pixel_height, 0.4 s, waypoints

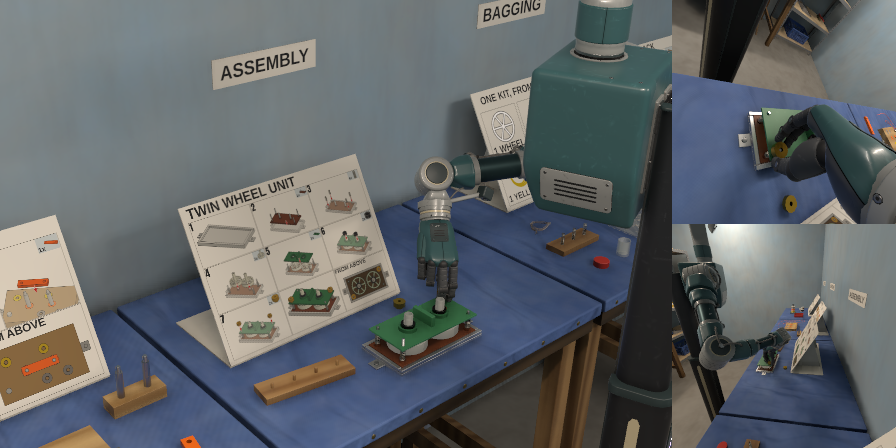R 216 913 1540, -1 100 0, 5 0 -100, 20, tips 14 30 125, 24 64 126, 6 64 126, -10 40 66, -21 39 60. Base. Camera 980, 0 45 89, 100 -1 0

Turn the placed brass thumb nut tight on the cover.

R443290067499606499484t501508497i499494498m500494498r500500496l500500497 B500500500
